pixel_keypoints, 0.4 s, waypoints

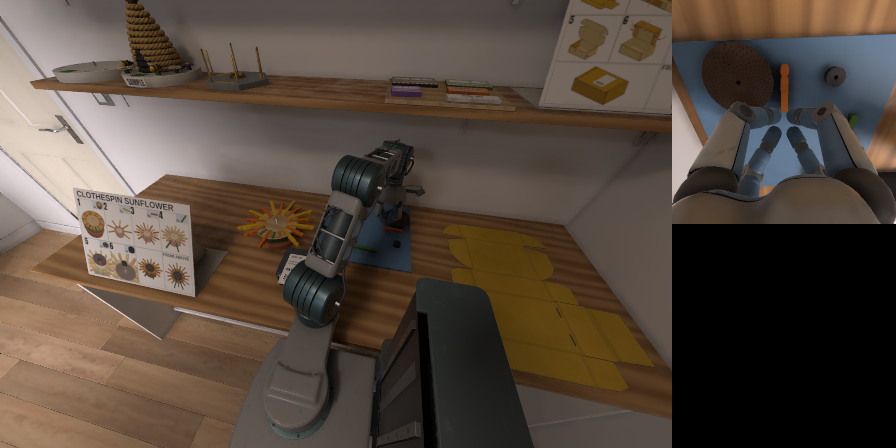R 200 -28 886, 0 72 69, -86 36 -37, 18, tips 0 -18 158, 18 0 158, 0 19 157, -18 0 158. Base. Head -78 44. Camera 674, 0 -72 -69

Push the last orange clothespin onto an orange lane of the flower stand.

R552465536552495535543502531t500500500i500500500m500500500r500500500 B500500500 E500500
